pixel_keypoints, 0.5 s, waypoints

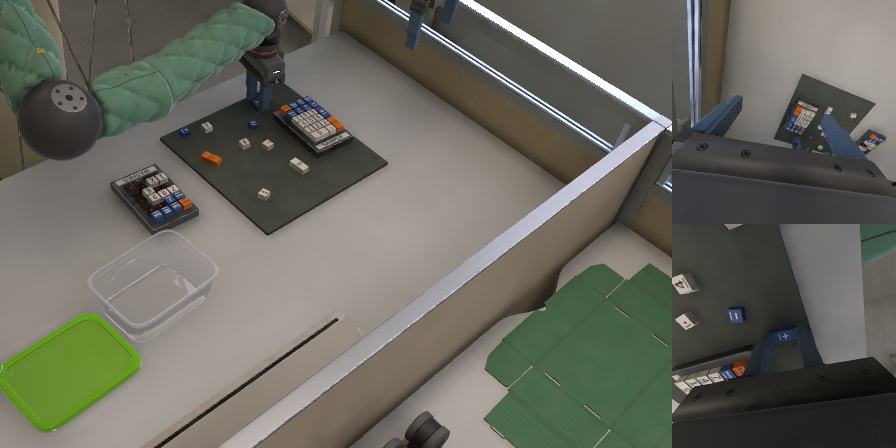R -161 -256 1696, -13 69 71, -58 -64 51, 35. L 170 -353 1490, -14 68 72, -61 51 -60, 110. Camera 1088, 13 -69 -72

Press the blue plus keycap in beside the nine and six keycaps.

R425235494427318495415298494 L608129500573228500611188500
